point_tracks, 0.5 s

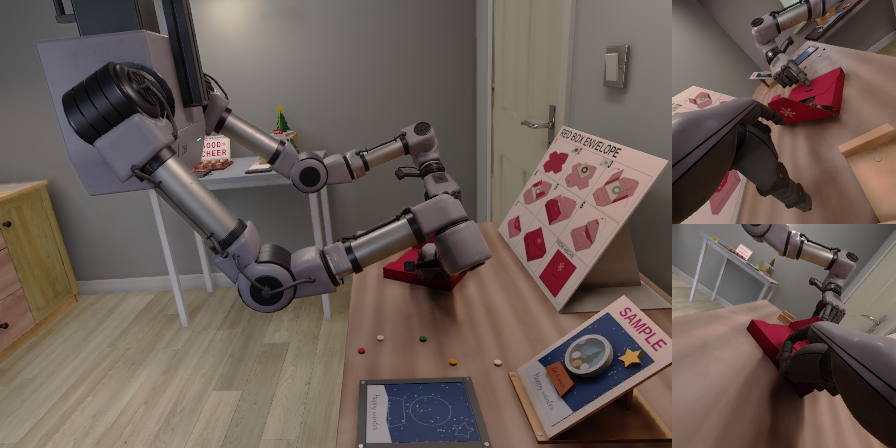R 194 129 931, 2 78 62, 1 -62 78, 0, tips 33 78 95, 26 110 121, 5 40 64, -11 38 59, -27 37 54. L 267 6 1139, 19 98 9, -4 -9 100, 71, tips 15 12 123, 26 -105 124, 5 -43 74, -11 -40 66, -27 -37 59. Base. Camera 456, -10 -94 -33
0: (435.9, 241.3, 0.856)
1: (429.8, 289.0, 0.923)
2: (428.3, 281.9, 0.939)
3: (0.033, 0.078, 0.095)
4: (0.026, 0.110, 0.121)
5: (0.005, 0.040, 0.064)
6: (-0.011, 0.038, 0.059)
7: (-0.027, 0.037, 0.054)
10: (432.9, 178.5, 1.128)
11: (435.9, 223.9, 1.184)
12: (446.0, 227.2, 1.093)
13: (0.015, 0.012, 0.123)
14: (0.026, -0.105, 0.124)
15: (0.005, -0.043, 0.074)
16: (-0.011, -0.040, 0.066)
17: (-0.027, -0.037, 0.059)
base: (0.000, 0.000, 0.000)

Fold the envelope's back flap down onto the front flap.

0: (435.6, 241.6, 0.857)
1: (429.7, 289.5, 0.924)
2: (428.1, 282.4, 0.939)
4: (0.026, 0.108, 0.122)
6: (-0.011, 0.038, 0.058)
10: (432.4, 180.7, 1.122)
11: (438.2, 227.8, 1.155)
12: (444.9, 228.4, 1.094)
13: (0.015, -0.010, 0.125)
14: (0.024, -0.085, 0.126)
